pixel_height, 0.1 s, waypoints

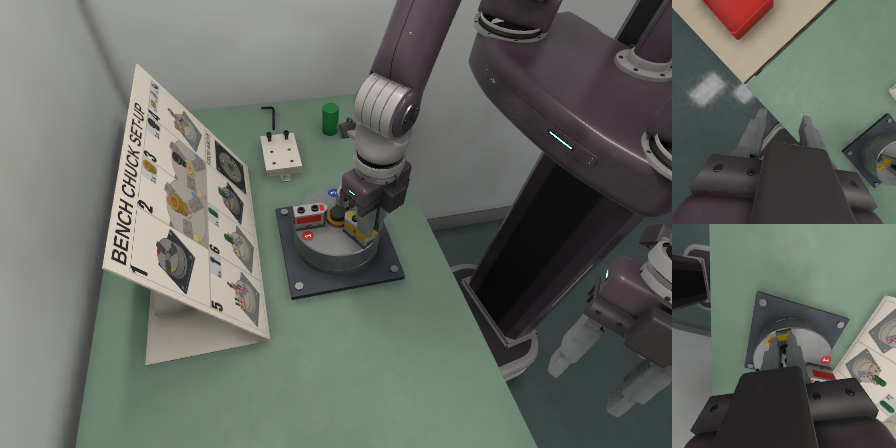R 73 497 408, 1 100 -1, -77 0 -64, 12. L 267 395 131, -22 94 -27, -78 -1 63, 48. Base. Camera 624, 3 77 63, 100 -4 0

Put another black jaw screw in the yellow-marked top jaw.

R365224126502586500488 L587377230500501499500 B499500500
